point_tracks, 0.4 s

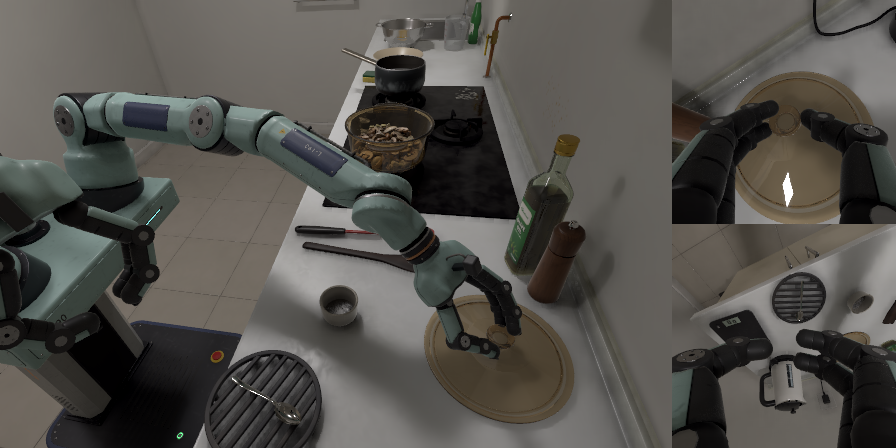R -237 94 395, 41 77 48, 57 -63 52, 24, tips 0 -24 159, 15 23 160, -15 23 161. L 259 173 594, 68 73 10, -63 65 -43, 30, tips 0 32 176, 15 -16 179, -15 -26 178. Camera 581, -6 -76 -64
0: (20.3, 224.0, 0.337)
1: (93.9, 327.0, 0.383)
2: (130.9, 295.5, 0.406)
3: (0.000, -0.024, 0.159)
4: (0.015, 0.023, 0.160)
5: (-0.015, 0.023, 0.161)
10: (448.2, 277.5, 0.582)
11: (489.7, 343.0, 0.584)
12: (503.6, 318.9, 0.605)
13: (0.000, 0.032, 0.176)
14: (0.015, -0.016, 0.179)
15: (-0.015, -0.026, 0.178)

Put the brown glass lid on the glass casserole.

0: (20.2, 223.6, 0.337)
1: (93.8, 326.6, 0.383)
2: (130.8, 295.1, 0.407)
10: (444.8, 267.4, 0.573)
11: (489.2, 330.2, 0.578)
12: (499.2, 313.1, 0.593)
13: (0.000, 0.016, 0.171)
14: (0.015, -0.002, 0.173)
15: (-0.015, -0.013, 0.174)
